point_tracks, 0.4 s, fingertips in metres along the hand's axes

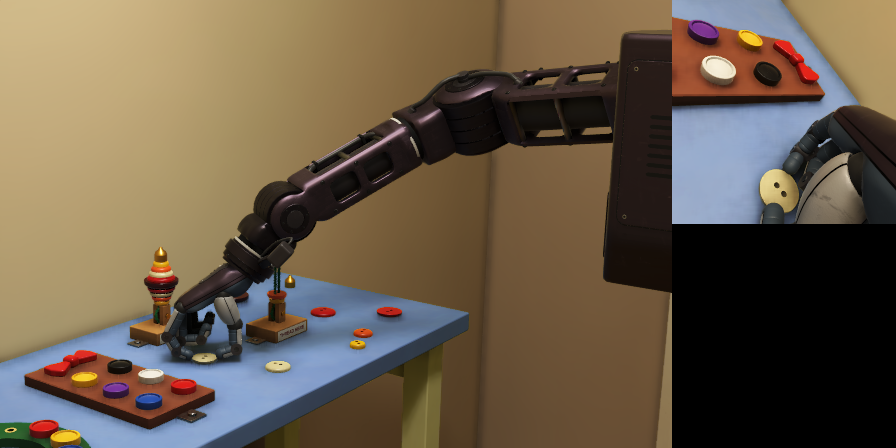R -156 161 1208, 0 100 4, -100 0 -9, 15, tips 14 19 91, 15 57 92, 5 36 62, -8 34 55, -18 33 50. Camera 424, 2 -98 -22
0: (202.0, 258.4, 1.203)
1: (217.2, 360.0, 1.210)
2: (187.1, 360.3, 1.207)
3 thumb: (0.014, 0.019, 0.091)
4 index: (0.015, 0.057, 0.092)
5 middle: (0.005, 0.036, 0.062)
6 ring: (-0.008, 0.034, 0.055)
7 little: (-0.018, 0.033, 0.050)

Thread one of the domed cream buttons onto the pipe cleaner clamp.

0: (202.3, 255.9, 1.203)
1: (210.8, 357.7, 1.208)
2: (193.7, 357.8, 1.207)
3 thumb: (0.014, 0.024, 0.089)
4 index: (0.014, 0.053, 0.090)
5 middle: (0.005, 0.036, 0.058)
6 ring: (-0.008, 0.034, 0.052)
7 little: (-0.018, 0.033, 0.047)
